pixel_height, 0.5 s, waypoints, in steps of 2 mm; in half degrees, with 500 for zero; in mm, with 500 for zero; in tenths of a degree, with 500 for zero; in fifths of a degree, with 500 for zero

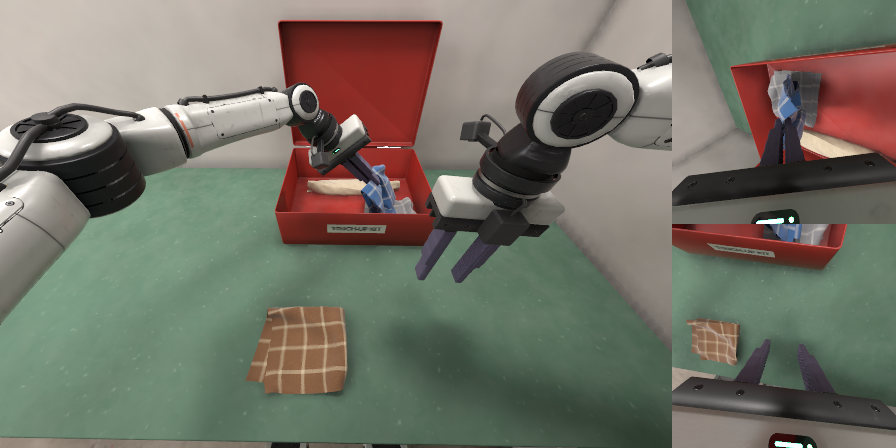R 169 327 211, -9 100 0, 100 9 -2, 51. L 92 349 490, 62 76 19, -77 63 0, 4. Base. Head 0 46. Camera 1280, 0 72 70, 100 0 0

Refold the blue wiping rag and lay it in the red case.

R440270477 L326194440494509505502 B500500500
